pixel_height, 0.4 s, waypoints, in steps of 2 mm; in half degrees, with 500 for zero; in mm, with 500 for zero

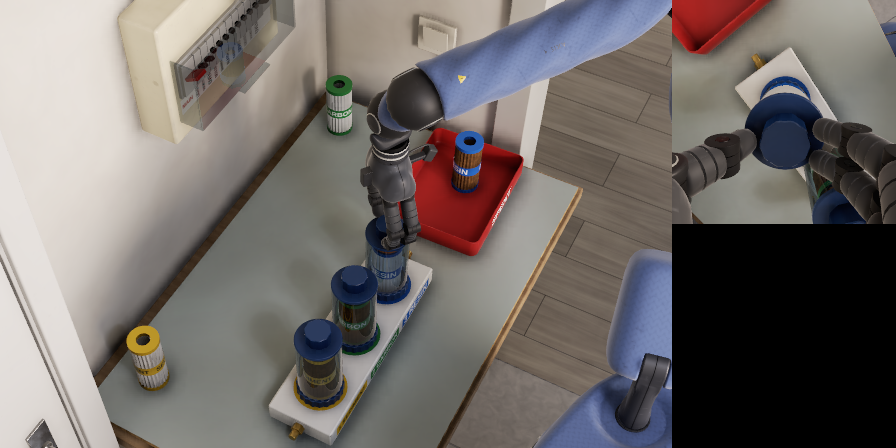R 69 1389 1142, 0 100 1, 39 1 -92, 47, tips 0 -35 177, 15 34 178, -15 34 179. Camera 2472, -1 77 63, 100 1 0

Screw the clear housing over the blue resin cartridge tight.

R386222542500407499501t500500500i500500500m500500500
